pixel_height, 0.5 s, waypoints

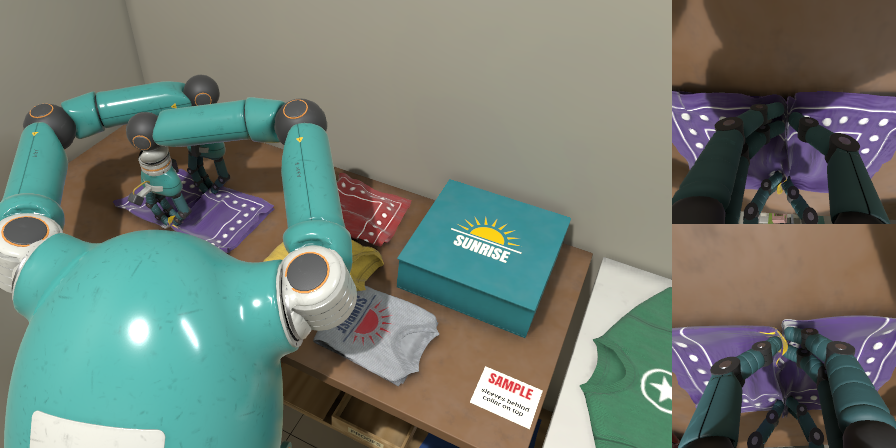R -350 878 972, 2 100 7, -88 -2 48, 0, tips 0 -10 145, 12 8 146, -12 4 147. L -288 878 1083, -6 100 -6, 87 2 -49, 3, tips 0 13 146, 12 -8 147, -12 -5 147. Base. Camera 897, 0 68 74, 100 0 0

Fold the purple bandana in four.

R171214029500500499500t500513494i500492496m500488494 L208182027498500500497t500485493i500511495m500511495 B500500500
